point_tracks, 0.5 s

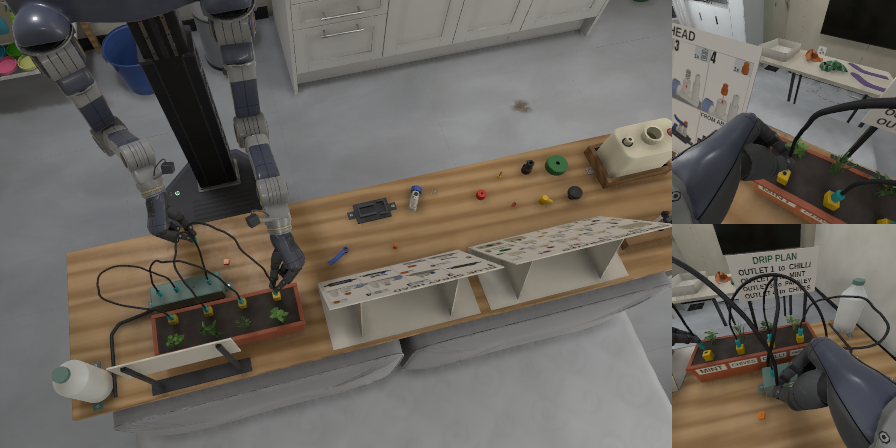R -375 32 1319, 60 48 64, -27 87 -40, 0, tips 15 38 125, 16 53 126, 7 45 63, -10 43 56, -22 41 51. L -153 152 1288, -41 80 43, -81 -54 23, 0, tips 16 -43 126, 18 -57 127, 7 -45 63, -10 -43 56, -22 -42 51. Base. Camera 2206, 1 -42 -91
0: (150.0, 212.2, 1.242)
1: (190.3, 231.9, 1.323)
2: (187.3, 238.8, 1.315)
3: (0.015, 0.038, 0.125)
4: (0.016, 0.053, 0.126)
5: (0.007, 0.045, 0.063)
6: (-0.010, 0.043, 0.056)
7: (-0.022, 0.041, 0.051)
10: (292.1, 246.2, 1.237)
11: (270.8, 281.5, 1.291)
12: (277.1, 286.0, 1.286)
13: (0.016, -0.043, 0.126)
14: (0.018, -0.057, 0.127)
15: (0.007, -0.045, 0.063)
16: (-0.010, -0.043, 0.056)
17: (-0.022, -0.042, 0.051)
base: (0.000, 0.000, 0.000)

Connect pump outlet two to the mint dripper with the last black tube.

0: (150.0, 212.3, 1.242)
1: (190.4, 232.0, 1.323)
2: (187.3, 239.0, 1.315)
3: (0.016, 0.050, 0.121)
4: (0.019, 0.041, 0.122)
7: (-0.021, 0.041, 0.051)
10: (291.2, 247.6, 1.232)
11: (270.5, 281.1, 1.292)
12: (276.8, 285.6, 1.288)
13: (0.019, -0.076, 0.111)
14: (0.022, -0.024, 0.111)
16: (-0.010, -0.044, 0.056)
17: (-0.021, -0.041, 0.052)
